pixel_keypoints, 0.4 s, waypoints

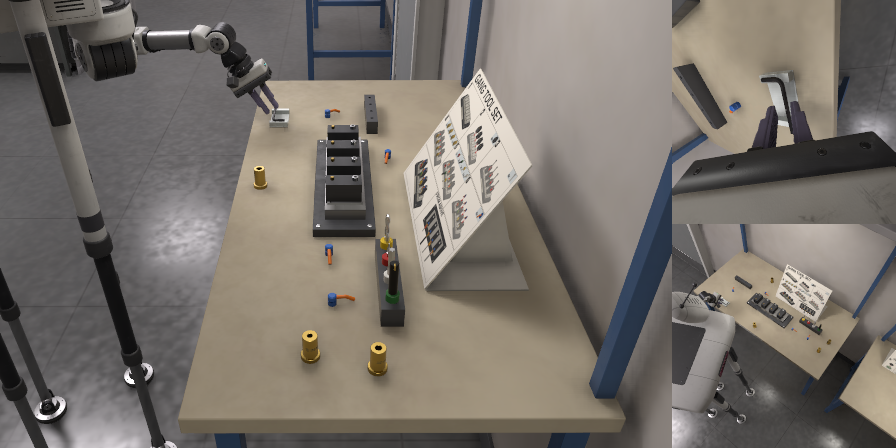R -182 -325 1696, 52 70 49, -85 44 28, 19. Base. Camera 1610, 0 -82 -57

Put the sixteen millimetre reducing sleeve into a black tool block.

R425253470466293467444319465 B500500500
